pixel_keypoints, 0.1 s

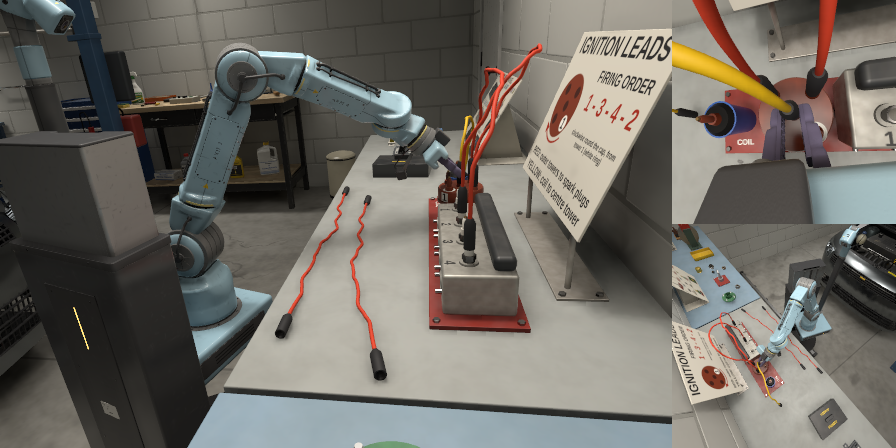R 271 -123 1010, 78 60 17, -10 39 -92, 15. Base. Camera 409, -9 -93 -37

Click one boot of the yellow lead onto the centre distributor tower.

R580367500618417495620422507 B500500500
